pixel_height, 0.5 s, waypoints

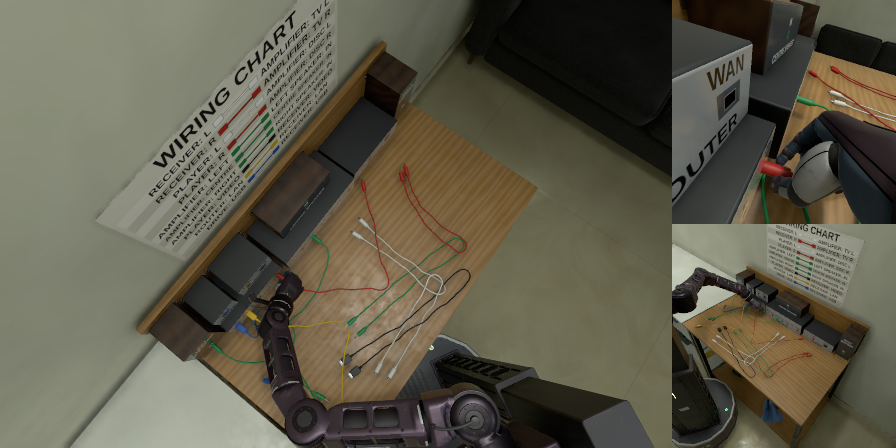R -159 1199 140, -33 89 30, 67 0 74, 4, tips 8 29 103, 13 53 106, 6 38 53, -8 36 47, -19 35 43. Base. Camera 1240, 0 97 24, 100 0 0

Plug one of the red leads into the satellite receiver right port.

R286279067503491504510t504492501i500504499m500498507r500497504l501497504 B500500499
